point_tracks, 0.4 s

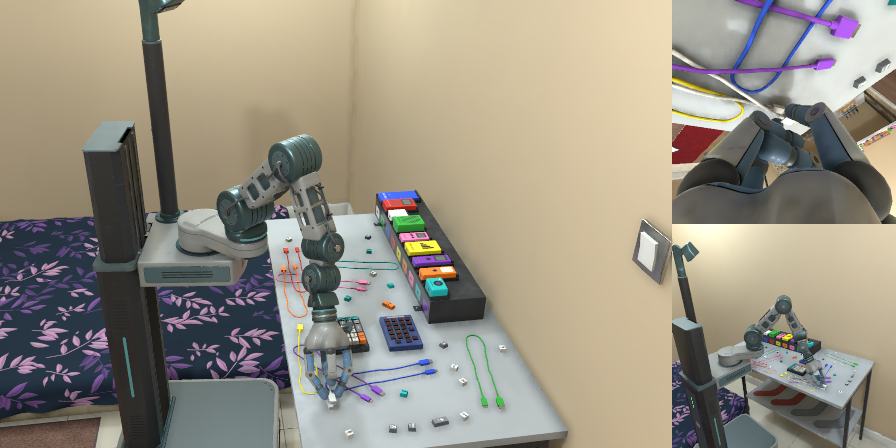R -12 386 1594, 9 99 -7, 17 -9 -98, 0, tips 0 21 129, 15 0 161, 0 -19 96, -15 0 161. Base. Camera 1115, 2 -89 -46
0: (325.4, 337.1, 1.602)
1: (329.2, 388.3, 1.603)
2: (330.6, 389.6, 1.584)
3: (0.000, 0.021, 0.129)
4: (0.015, 0.000, 0.161)
5: (0.000, -0.019, 0.096)
6: (-0.015, 0.000, 0.161)
base: (0.000, 0.000, 0.000)

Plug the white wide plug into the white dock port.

0: (337.5, 345.0, 1.556)
1: (345.3, 397.0, 1.560)
2: (348.2, 398.2, 1.541)
3: (0.000, 0.027, 0.122)
4: (-0.004, 0.000, 0.151)
5: (0.000, -0.023, 0.098)
6: (0.003, 0.000, 0.152)
